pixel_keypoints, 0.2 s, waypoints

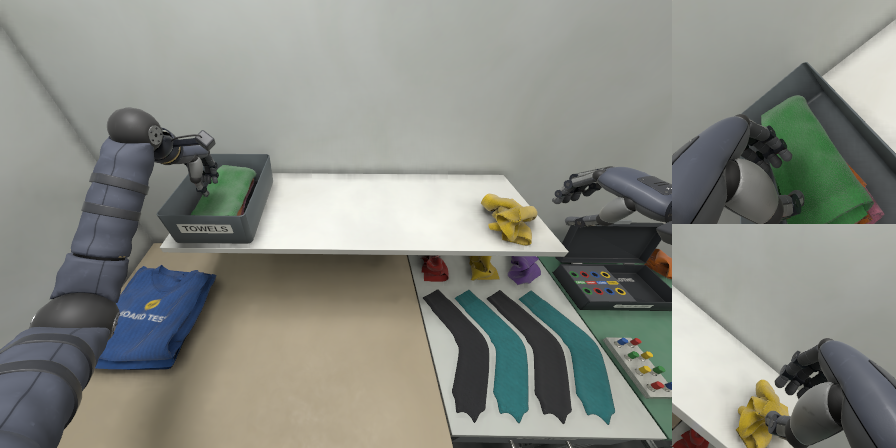R 428 -28 477, -10 32 94, -17 -94 30, 27, tips 15 26 124, 21 67 125, 4 67 125, -12 68 121, -28 69 110. L -318 -97 646, 0 69 73, -2 73 -69, 35, tips 15 -22 124, 21 -71 125, 4 -72 125, -13 -72 122, -28 -74 109. Base. Head 0 43. Camera 855, 0 -73 -68

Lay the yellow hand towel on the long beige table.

R809428500734492502725461498t500500500i500501500m500500500r500500500l500500500 L349360473367438481373421474t500500500i500500500m500500500r500500500l500500500 B500500500 E501500
